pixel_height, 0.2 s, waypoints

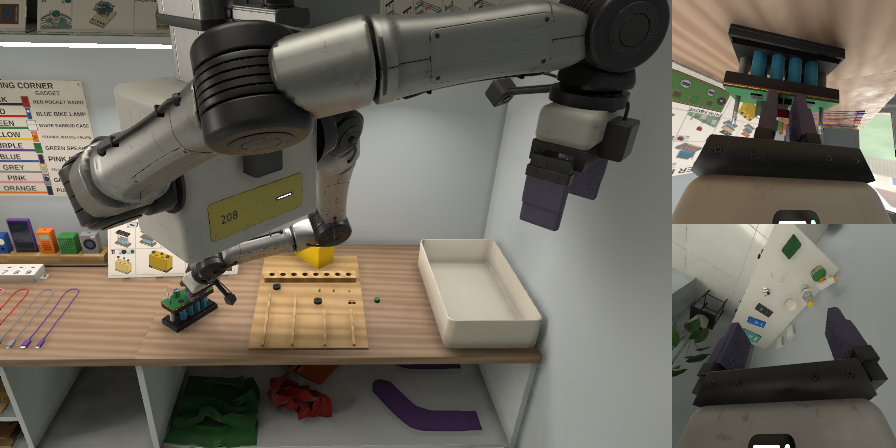R 246 220 482, 0 100 0, 69 0 72, 94. L -388 845 1159, -43 85 32, -60 0 -80, 18. Base. Camera 944, 1 47 88, 100 -2 0

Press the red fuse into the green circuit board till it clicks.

R561198723 L194293094500500500482 B500500500
